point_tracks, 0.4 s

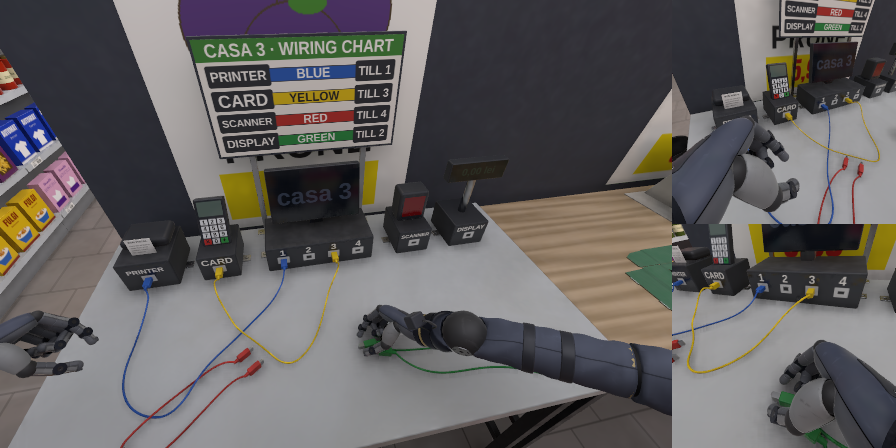R 64 259 644, -63 71 33, -26 -59 76, 16, tips 15 25 125, 15 68 125, 6 43 74, -10 40 66, -22 39 59. L -406 203 465, 64 52 57, 4 72 -70, 13, tips 14 -27 124, 15 -67 125, 7 -44 74, -10 -40 66, -21 -39 59. Base. Head -12 40. Camera 631, 0 -77 -64
0: (402.0, 307.2, 0.604)
1: (366.6, 347.7, 0.631)
2: (361.2, 333.2, 0.658)
3: (0.015, 0.025, 0.125)
4: (0.015, 0.068, 0.125)
5: (0.006, 0.043, 0.074)
6: (-0.010, 0.040, 0.066)
7: (-0.022, 0.039, 0.059)
10: (-20.6, 326.9, 0.397)
11: (73.7, 361.5, 0.453)
12: (85.6, 340.3, 0.476)
13: (0.014, -0.027, 0.124)
14: (0.015, -0.067, 0.125)
15: (0.007, -0.044, 0.074)
16: (-0.010, -0.040, 0.066)
17: (-0.021, -0.039, 0.059)
base: (0.000, 0.000, 0.000)
head: (-0.214, 0.694)

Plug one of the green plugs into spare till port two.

0: (405.5, 308.2, 0.608)
1: (370.2, 348.3, 0.635)
2: (364.7, 333.9, 0.662)
7: (-0.021, 0.039, 0.059)
10: (-20.6, 326.9, 0.397)
11: (73.7, 361.5, 0.453)
12: (85.6, 340.2, 0.476)
14: (0.015, -0.067, 0.126)
15: (0.006, -0.044, 0.074)
17: (-0.022, -0.039, 0.059)
